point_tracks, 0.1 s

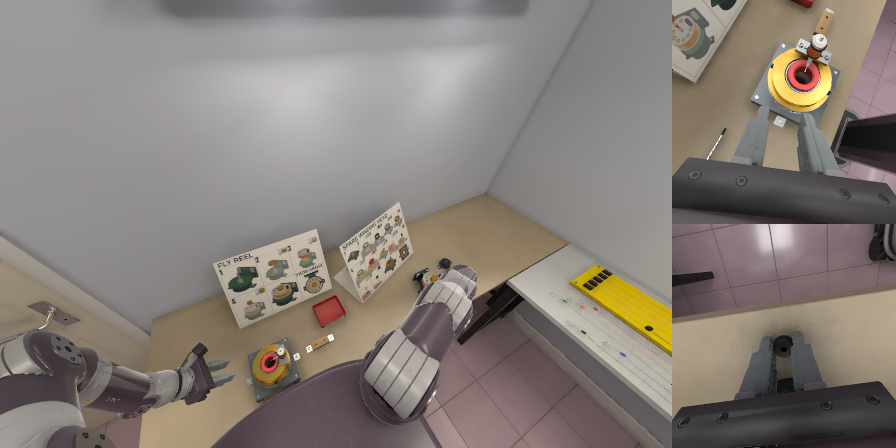R 476 351 989, 0 72 69, -88 33 -33, 21. L -325 436 667, 44 32 84, 68 50 -54, 34. Base. Camera 950, 0 -72 -69
0: (452.6, 288.3, 0.906)
1: (446.1, 300.4, 0.996)
2: (439.5, 304.5, 0.982)
10: (185.6, 380.5, 0.566)
11: (229.7, 377.2, 0.653)
12: (222.3, 361.9, 0.682)
base: (0.000, 0.000, 0.000)

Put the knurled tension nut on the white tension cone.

0: (453.0, 287.7, 0.902)
1: (444.8, 300.9, 0.989)
2: (441.5, 303.0, 0.982)
10: (185.5, 380.6, 0.566)
11: (229.6, 377.3, 0.653)
12: (222.2, 361.9, 0.682)
